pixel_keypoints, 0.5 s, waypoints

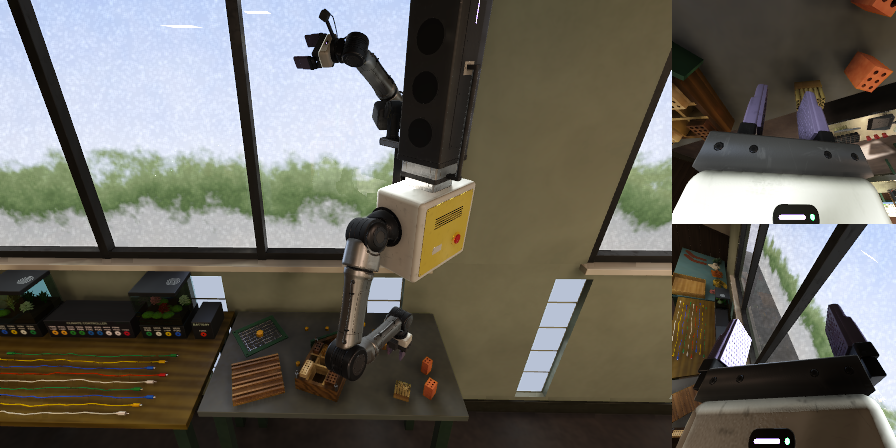R -101 -551 1064, -92 -15 35, 30 -86 41, 94. L 240 510 1323, 0 89 45, 80 26 -53, 39. Base. Camera 1189, 0 -90 -44

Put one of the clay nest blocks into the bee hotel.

R502240500 L594660534597699530584686534
